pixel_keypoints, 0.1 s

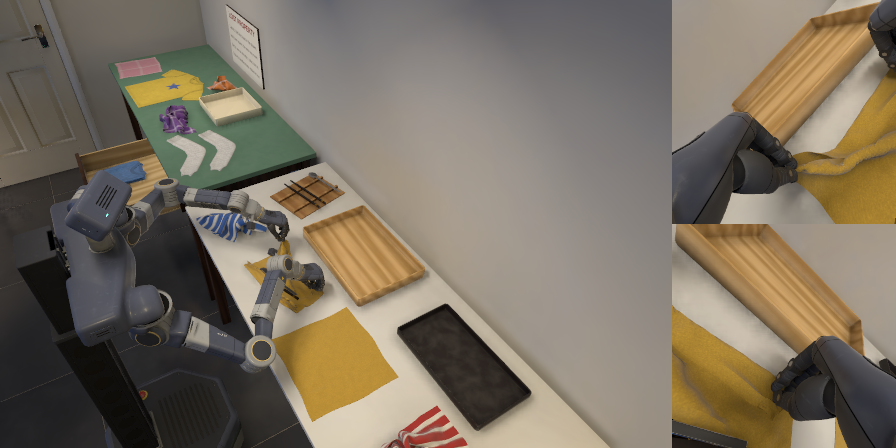R -90 223 1749, 5 72 69, 78 -46 42, 0, tips 14 43 124, 21 52 126, 4 50 125, -12 51 121, -28 53 110. L -211 54 1861, 13 73 68, -97 24 -7, 0, tips 15 -39 126, 21 -51 126, 5 -49 126, -12 -46 122, -27 -49 109. Base. Camera 2159, 0 -75 -66

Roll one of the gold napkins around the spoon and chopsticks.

R472557501471592499478586502t500490500i501509501m500510501r499511501l500509500 Lt501480493i499508497m500506497r500500500l500499500 B500500500
